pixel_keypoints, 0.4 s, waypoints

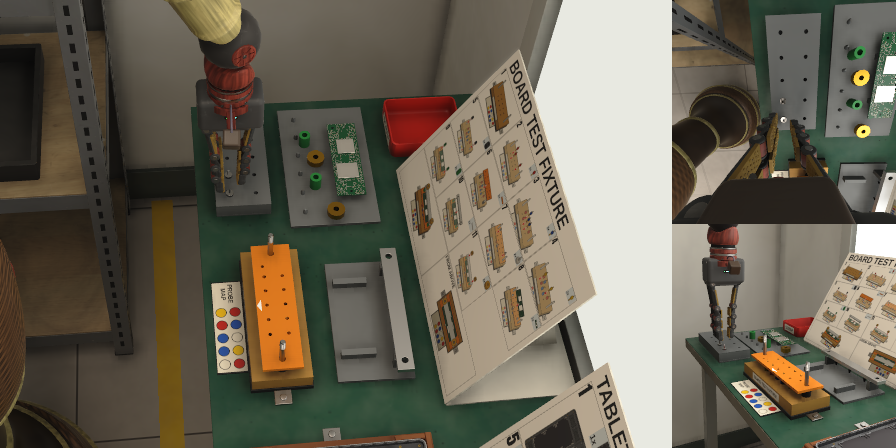R -159 -77 1681, -7 60 80, 99 -6 13, 19. Camera 1386, 7 -60 -80

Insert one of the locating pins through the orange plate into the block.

R394365516
